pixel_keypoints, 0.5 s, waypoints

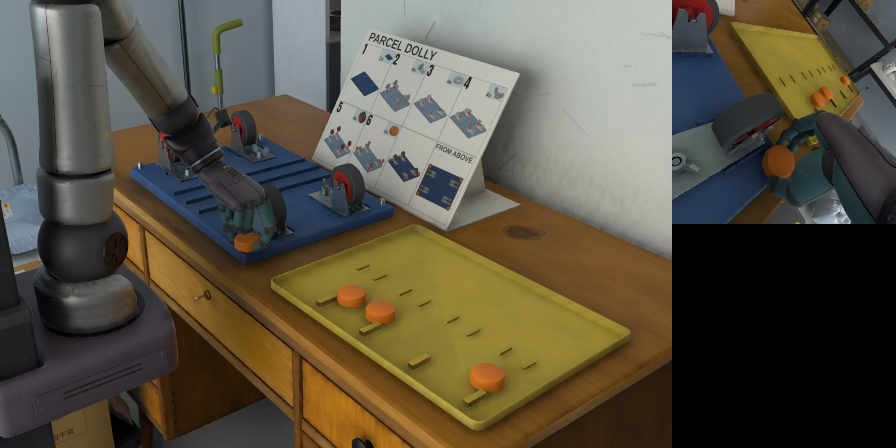R -147 23 1354, 0 90 44, 91 18 -37, 35, tips 15 22 124, 24 73 125, 5 72 124, -10 41 58, -21 40 53. Base. Camera 661, 0 -90 -44

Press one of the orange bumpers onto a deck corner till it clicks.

R407432505400528502421535506t504536487i498481495m500484494r499503498l500502498 B500500500
